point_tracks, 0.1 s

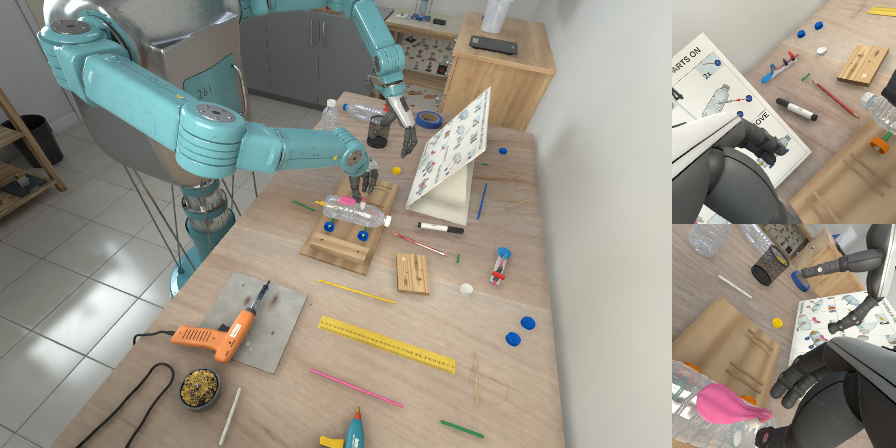R 72 -82 899, 5 73 69, 55 -59 59, 30, tips 15 24 125, 24 69 125, 7 70 125. L 156 -236 990, -33 67 66, -83 -54 13, 94, tips 16 7 124, 21 -101 126, 4 -101 126. Base. Camera 1471, 7 -69 -72
0: (362.2, 153.5, 0.816)
1: (357.1, 197.6, 0.884)
2: (366.6, 187.5, 0.913)
3: (0.015, 0.024, 0.125)
4: (0.024, 0.069, 0.125)
5: (0.007, 0.070, 0.125)
10: (407.0, 106.1, 0.911)
11: (371.6, 133.3, 0.998)
12: (404.5, 152.7, 0.983)
13: (0.016, 0.007, 0.124)
14: (0.021, -0.101, 0.126)
15: (0.004, -0.101, 0.126)
base: (0.000, 0.000, 0.000)

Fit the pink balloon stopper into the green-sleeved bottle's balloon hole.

0: (361.1, 147.3, 0.779)
1: (354.4, 193.2, 0.848)
2: (364.4, 182.9, 0.877)
5: (0.007, 0.069, 0.125)
10: (406.9, 106.1, 0.911)
11: (371.5, 133.3, 0.998)
12: (404.5, 152.7, 0.983)
13: (0.016, 0.008, 0.125)
14: (0.021, -0.101, 0.125)
15: (0.004, -0.101, 0.125)
